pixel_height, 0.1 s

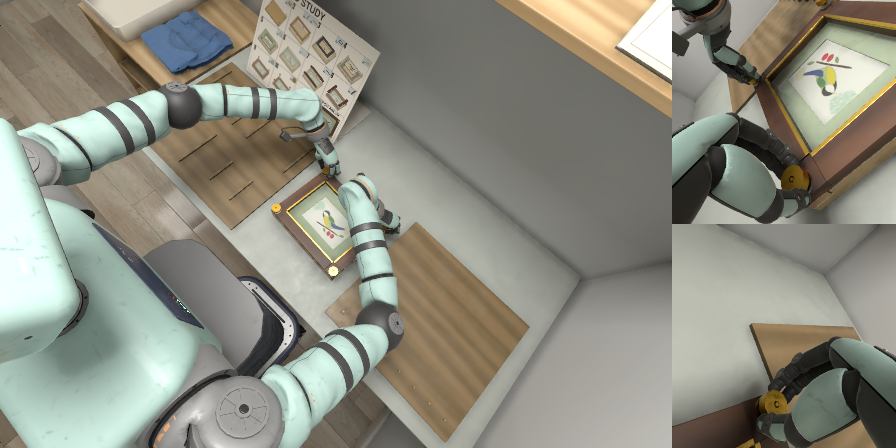R 200 816 301, 0 100 0, 97 0 -24, 18, tips 12 24 104, 20 53 105, 5 54 106. L 41 816 475, 0 100 0, -73 0 69, 17, tips 12 -24 104, 20 -54 106, 5 -54 105. Base. Camera 871, 8 93 35, 100 -8 0

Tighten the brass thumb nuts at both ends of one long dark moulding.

R382227055500496500501t500499500i500501500m501501500 L325169056501497501501t500501500i500499500m500499500 B500500500
